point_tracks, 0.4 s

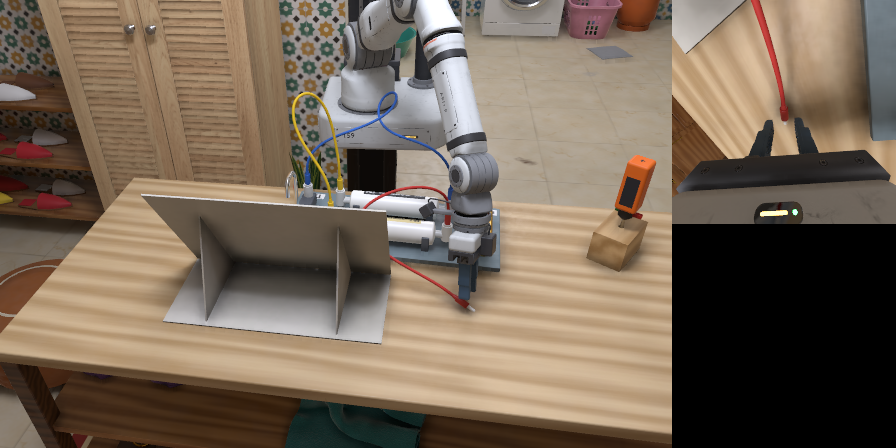R 249 123 1106, 2 95 31, 48 -28 83, 30. Base. Camera 1597, -3 -81 -58
0: (469.6, 227.8, 1.069)
1: (462.7, 292.9, 1.086)
2: (470.4, 283.1, 1.127)
base: (0.000, 0.000, 0.000)

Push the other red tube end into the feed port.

0: (462.8, 238.1, 1.081)
1: (455.5, 302.1, 1.099)
2: (463.7, 291.9, 1.140)
